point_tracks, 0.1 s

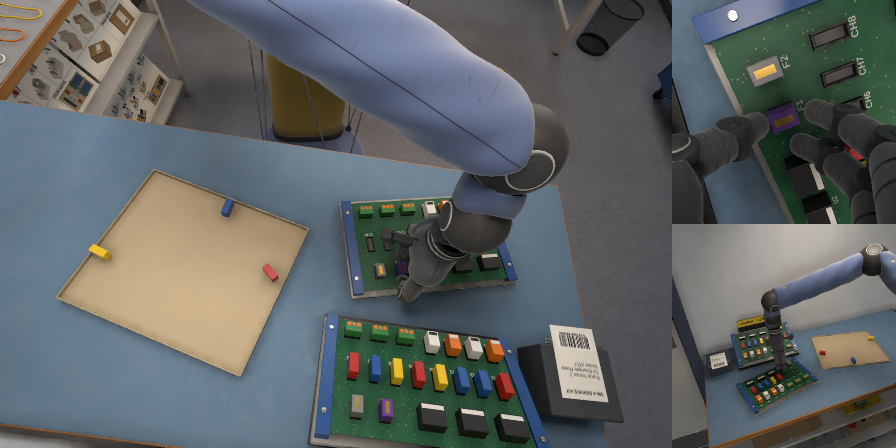R 134 83 649, -11 33 94, 30 -89 34, 23, tips 0 -24 176, 15 26 179, -15 16 176. Camera 657, 9 -43 -90
0: (429.1, 251.1, 0.536)
1: (403.4, 277.8, 0.642)
2: (408.5, 256.6, 0.656)
3: (0.000, -0.024, 0.176)
4: (0.015, 0.026, 0.179)
5: (-0.015, 0.016, 0.176)

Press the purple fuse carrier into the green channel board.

0: (429.4, 251.0, 0.535)
1: (403.3, 278.6, 0.640)
2: (408.9, 255.6, 0.656)
3: (0.000, -0.026, 0.177)
4: (0.015, 0.024, 0.179)
5: (-0.015, 0.022, 0.178)
